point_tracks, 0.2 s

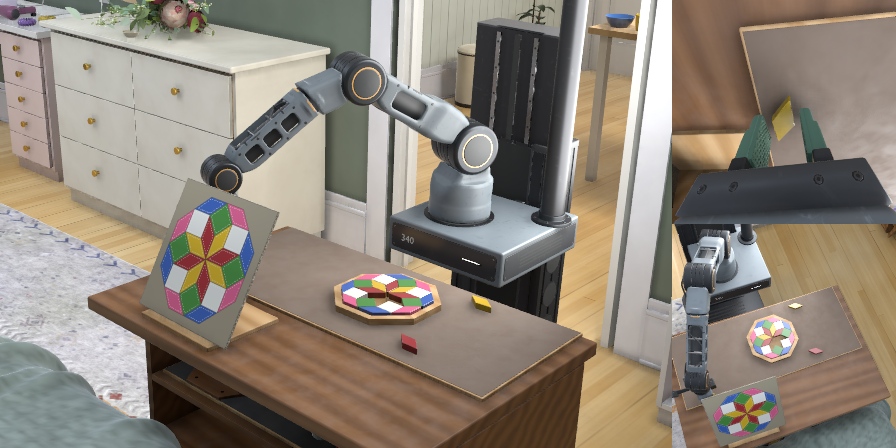R -232 78 2060, -2 93 36, 60 -28 75, 37. Camera 861, 1 -93 -36
0: (221.1, 206.1, 2.016)
1: (212.6, 265.2, 2.038)
2: (231.6, 256.8, 2.081)

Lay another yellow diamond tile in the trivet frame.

0: (220.9, 209.3, 2.018)
1: (212.3, 268.3, 2.041)
2: (231.4, 259.8, 2.083)
